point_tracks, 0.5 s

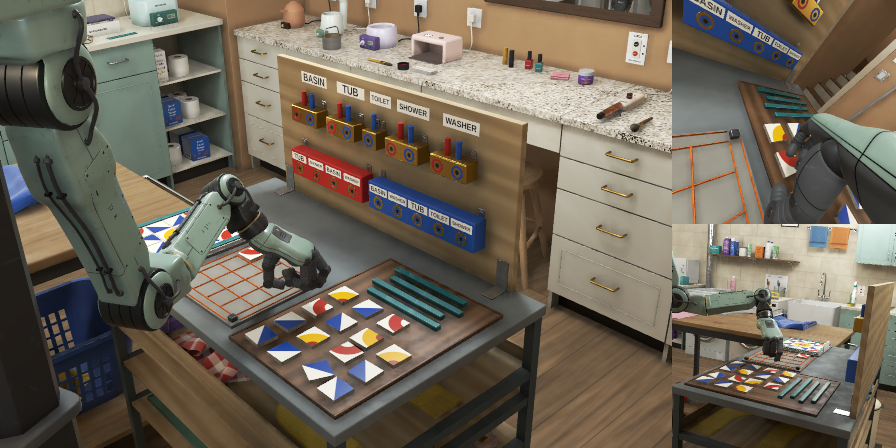R -82 139 1621, 7 89 46, 99 1 -16, 29, tips 22 23 129, 22 89 131, 8 52 89, -14 48 80. Base. Camera 893, -4 -89 -45
0: (290.5, 239.0, 1.566)
1: (284.4, 288.9, 1.625)
2: (307.2, 289.4, 1.617)
3: (0.022, 0.023, 0.129)
4: (0.022, 0.089, 0.131)
5: (0.008, 0.052, 0.089)
6: (-0.014, 0.048, 0.080)
base: (0.000, 0.000, 0.000)

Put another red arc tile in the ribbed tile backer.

0: (315.5, 260.5, 1.483)
1: (309.4, 310.4, 1.547)
2: (330.5, 316.2, 1.524)
3: (0.022, 0.022, 0.129)
4: (0.022, 0.090, 0.131)
